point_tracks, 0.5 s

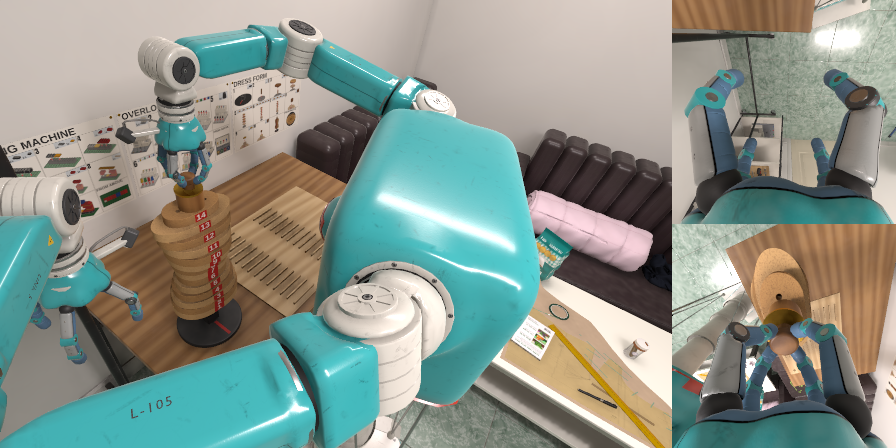R -294 -93 705, -14 76 64, 14 -63 77, 23, tips 0 -18 122, 19 0 122, 0 19 122, -18 0 122. L -364 141 533, -15 74 65, 97 -2 25, 107, tips 0 60 123, 60 0 123, 0 -60 123, -61 0 123. Base. Camera 917, 13 -75 -65
0: (177.1, 118.6, 0.628)
1: (180.8, 181.8, 0.688)
2: (190.9, 170.3, 0.721)
3: (0.000, -0.018, 0.122)
4: (0.019, 0.000, 0.122)
5: (0.000, 0.019, 0.122)
6: (-0.018, 0.000, 0.122)
10: (63.1, 263.5, 0.455)
11: (137.9, 313.5, 0.549)
12: (40.9, 321.2, 0.517)
13: (0.000, 0.060, 0.123)
14: (0.060, 0.000, 0.123)
15: (0.000, -0.060, 0.123)
16: (-0.061, 0.000, 0.123)
base: (0.000, 0.000, 0.000)

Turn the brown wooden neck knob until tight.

0: (176.7, 119.5, 0.630)
1: (179.4, 181.9, 0.691)
2: (192.5, 171.8, 0.722)
3: (0.000, -0.019, 0.122)
10: (62.7, 263.7, 0.456)
11: (137.5, 313.6, 0.550)
12: (40.6, 321.4, 0.518)
15: (0.000, -0.061, 0.123)
16: (-0.060, 0.000, 0.123)
